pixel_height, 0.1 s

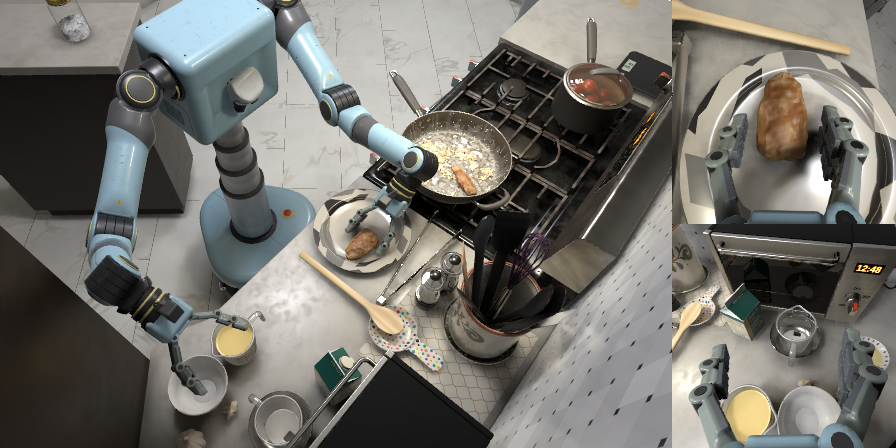R -191 830 246, 75 52 -42, -47 -2 -88, 104. L 70 1014 594, -53 71 -47, -74 -12 66, 74. Camera 1036, 0 85 53, 100 0 0

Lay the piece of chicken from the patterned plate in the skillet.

R225359206 L362242016500500500500
